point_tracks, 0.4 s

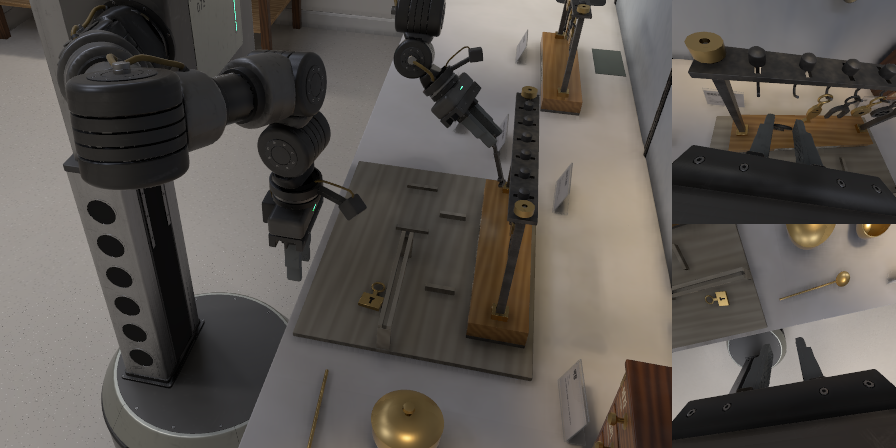R -54 56 978, -1 77 64, -24 62 -75, 33. L 295 -168 1280, 72 69 11, -44 57 -69, 27. Base. Camera 1647, 1 -77 -64
0: (295.5, 195.4, 0.901)
1: (302.6, 249.8, 0.998)
2: (292.5, 273.9, 0.958)
10: (446.6, 89.4, 1.267)
11: (487.3, 140.5, 1.264)
12: (494.2, 128.5, 1.296)
base: (0.000, 0.000, 0.000)

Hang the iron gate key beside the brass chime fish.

0: (295.3, 195.9, 0.901)
1: (302.5, 250.2, 0.997)
2: (292.3, 274.4, 0.958)
10: (455.6, 91.4, 1.219)
11: (500.5, 140.9, 1.231)
12: (502.4, 128.5, 1.265)
